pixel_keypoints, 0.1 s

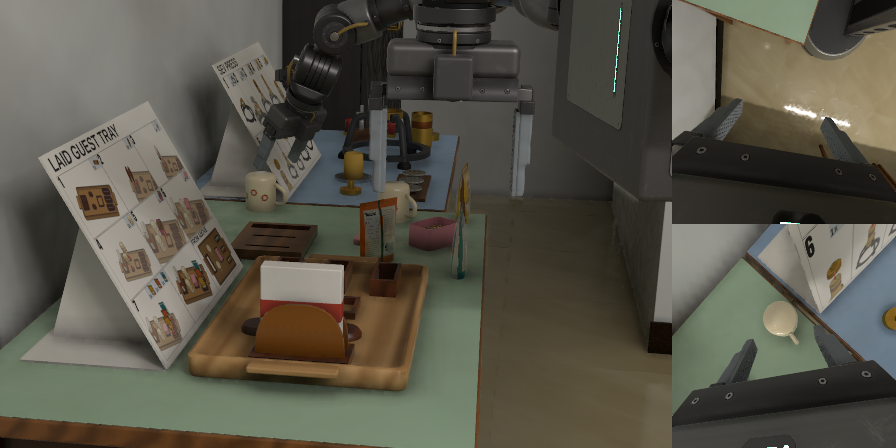R -111 -123 2077, -38 74 56, 68 -19 71, 80. L 99 -40 974, -1 96 26, 100 3 -7, 110. Base. Camera 546, 2 -96 -27

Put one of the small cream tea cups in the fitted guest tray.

R457335505417416505453404505 L615228500 B500500500
